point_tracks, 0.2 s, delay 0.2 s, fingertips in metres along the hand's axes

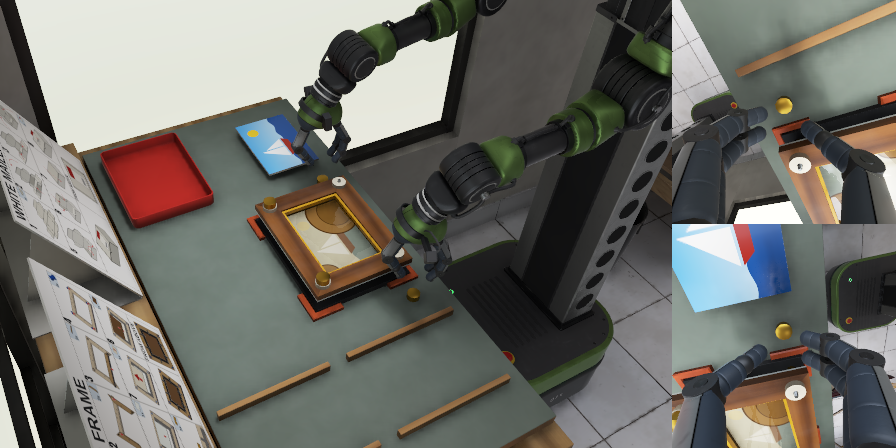R -30 -141 1449, 2 69 73, 92 -30 26, 34, tips 0 -26 145, 12 25 146, -12 26 147. L 142 82 1238, 2 70 71, -100 5 -3, 35, tips 0 26 146, 12 -25 146, -12 -26 147. Base. Camera 1886, 5 -70 -71
0: (318.7, 109.0, 1.362)
1: (308.5, 158.9, 1.442)
2: (332.5, 151.9, 1.456)
3 thumb: (0.000, -0.026, 0.145)
4 index: (0.012, 0.025, 0.146)
5 middle: (-0.012, 0.026, 0.147)
10: (419.1, 221.8, 1.153)
11: (399.3, 270.0, 1.238)
12: (429.8, 268.3, 1.239)
13 thumb: (0.000, 0.026, 0.146)
14 index: (0.012, -0.025, 0.146)
15 middle: (-0.012, -0.026, 0.147)
base: (0.000, 0.000, 0.000)

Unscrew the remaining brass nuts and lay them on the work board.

0: (319.4, 94.2, 1.356)
1: (307.9, 141.5, 1.444)
2: (332.1, 148.2, 1.427)
3 thumb: (0.000, -0.027, 0.145)
5 middle: (-0.012, 0.026, 0.146)
10: (415.7, 198.0, 1.159)
11: (396.9, 243.1, 1.251)
12: (420.7, 258.8, 1.222)
13 thumb: (0.000, 0.027, 0.145)
base: (0.000, 0.000, 0.001)
